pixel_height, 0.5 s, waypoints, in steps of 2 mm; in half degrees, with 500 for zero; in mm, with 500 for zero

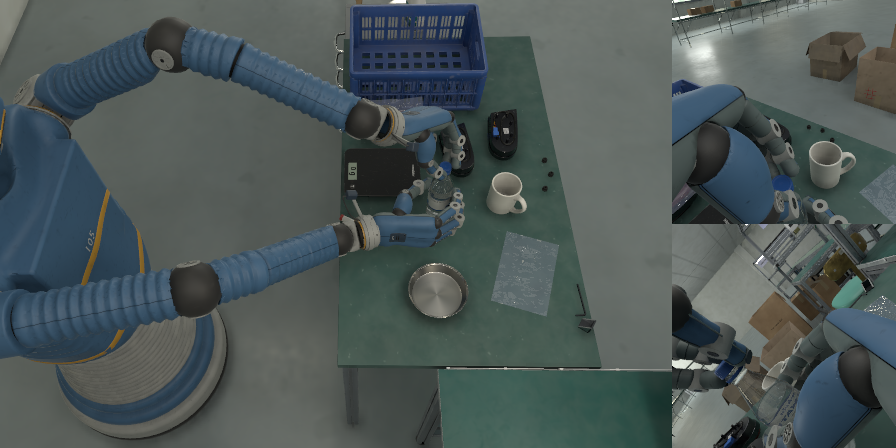R 227 1267 847, 54 19 82, 84 -1 -55, 53, tips 27 35 197, 37 114 200, 8 114 199, -22 113 193. L 229 1161 853, 38 90 -20, -60 8 -79, 21, tips 27 -49 197, 42 -93 199, 11 -99 199, -18 -66 94. Camera 2124, -3 86 51, 100 4 0

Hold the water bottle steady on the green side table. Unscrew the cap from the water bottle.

R440192427500500502486t500535491i500480495m499490497r500495499 L445165483502459501485t500490497i499503499m500507497r500498496
